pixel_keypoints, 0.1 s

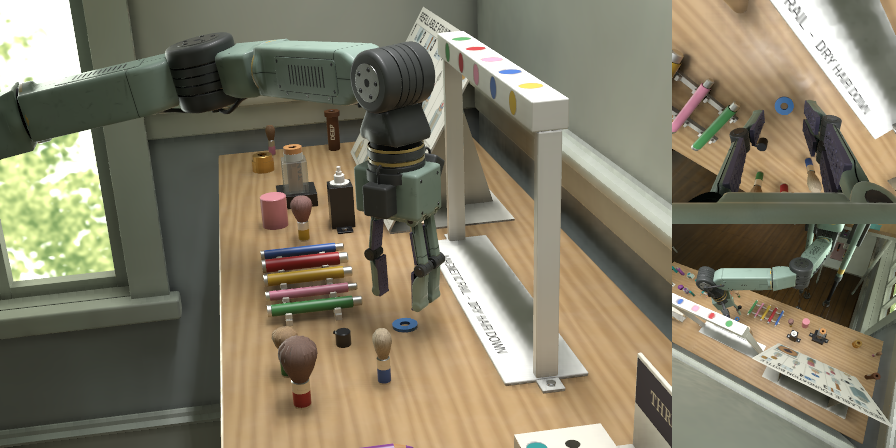R 77 71 1090, 7 93 36, 80 16 -58, 50. Camera 517, -7 -93 -36

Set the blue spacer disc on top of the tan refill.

R560464506541598506590616506
